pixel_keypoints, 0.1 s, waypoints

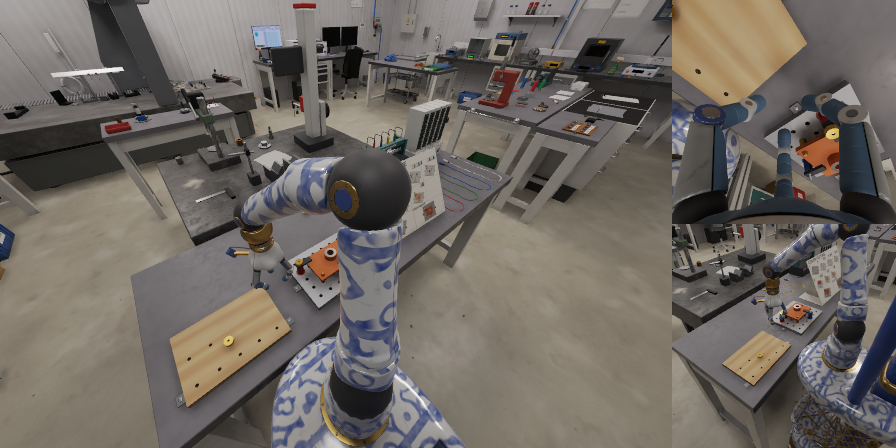R -186 160 671, 0 72 69, 51 -60 62, 48, tips 0 -32 146, 27 15 147, -28 16 147. Base. Camera 685, 0 -73 -68

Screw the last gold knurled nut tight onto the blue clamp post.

R399582418412637415413600439t500499500i500500500m500500500 B500500501
